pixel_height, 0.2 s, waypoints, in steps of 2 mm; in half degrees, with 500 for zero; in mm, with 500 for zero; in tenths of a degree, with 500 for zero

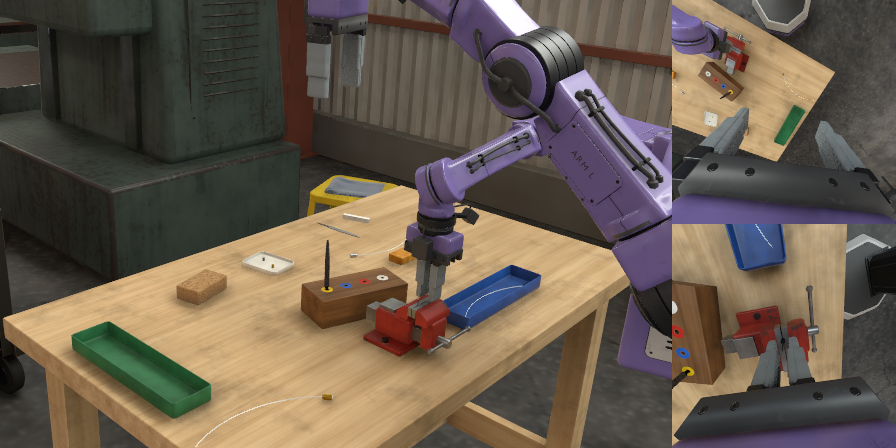R 201 622 1282, 0 100 1, 74 1 -67, 16. L 9 210 1094, 0 100 0, -44 0 -90, 94. Base. Camera 1559, 2 36 93, 100 -5 0

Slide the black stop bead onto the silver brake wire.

R428292466500502500500 L334082674
